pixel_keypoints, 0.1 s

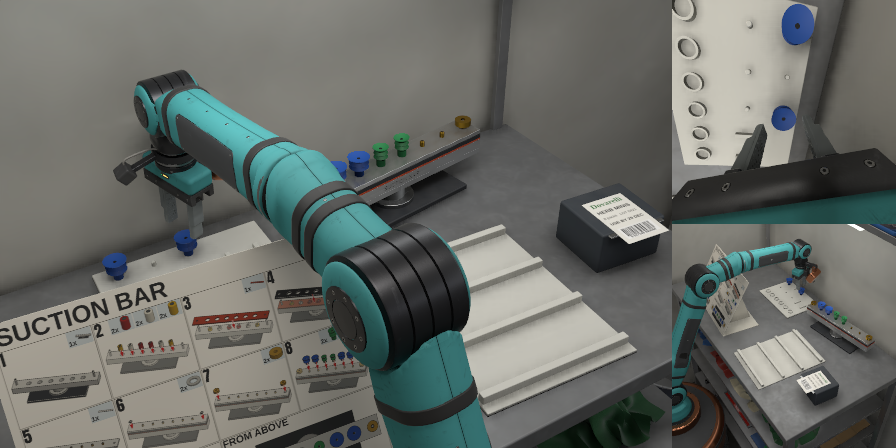R -248 -3 1344, -3 77 64, -76 -43 48, 50. Base. Camera 849, -4 -81 -59

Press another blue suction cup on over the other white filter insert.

R341409502362512502333485502 B500500500
